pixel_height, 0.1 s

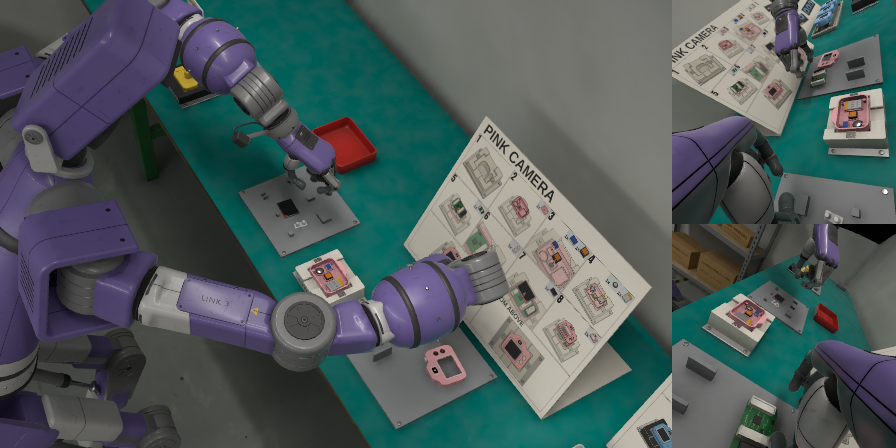R 162 1382 984, -1 100 1, -46 -1 89, 31, tips 16 16 108, 16 79 108, 6 44 75, -10 40 66. L -38 1343 1212, 0 100 0, -94 0 35, 11, tips 18 -29 107, 17 -65 107, 7 -43 74, -10 -40 66. Base. Camera 1437, 0 76 64, 100 0 0

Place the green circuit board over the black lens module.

R428307041499487499495t500503500i500498500m500500499r500500499 L311190094500500500499t500500500i500500500m500500499r500500499 B500500500
